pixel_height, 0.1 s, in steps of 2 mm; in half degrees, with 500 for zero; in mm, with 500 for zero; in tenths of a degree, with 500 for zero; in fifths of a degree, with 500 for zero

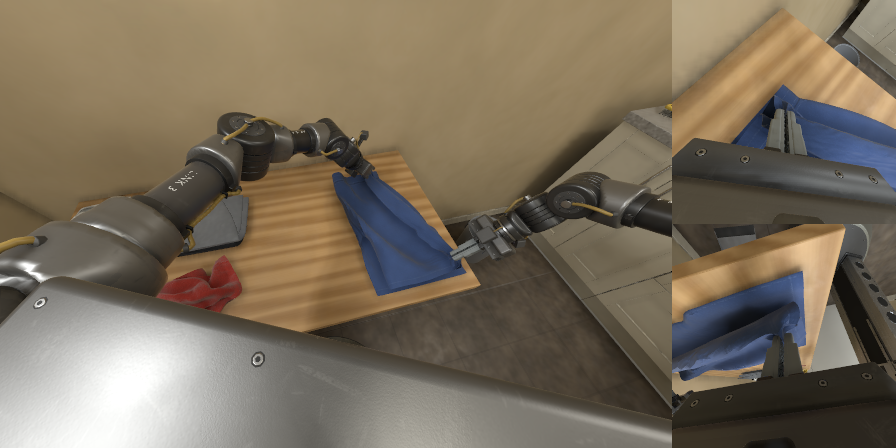R 341 574 281, -63 77 -14, 23 0 -97, 4. L 116 589 632, 46 78 42, 67 0 -74, 3. Base. Head 12 56. Camera 1446, 0 83 56, 100 0 0

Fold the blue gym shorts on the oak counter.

R459256423500499500501 L369173421502498498499 B500500500 E500499
